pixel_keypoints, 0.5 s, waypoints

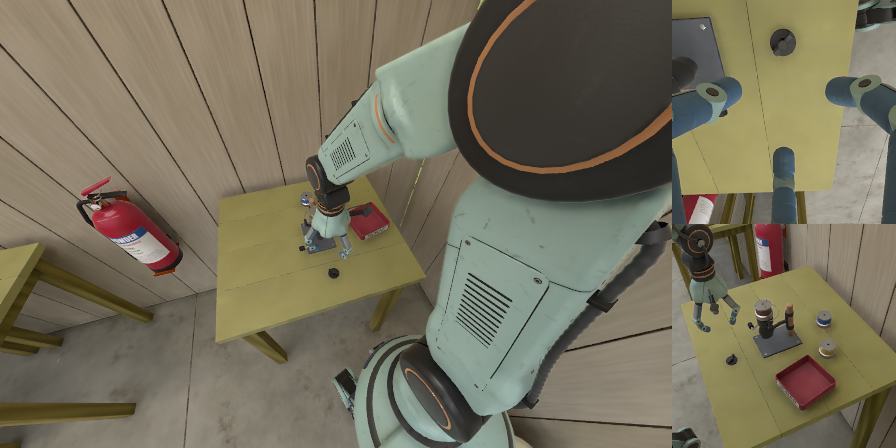R -12 56 619, -1 62 78, -28 75 -60, 65, tips 0 -41 146, 35 20 146, -35 20 146. Base. Camera 704, 0 -63 -78

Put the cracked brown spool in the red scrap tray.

R480422526487459517479488526i500500500m500500500 B499500500
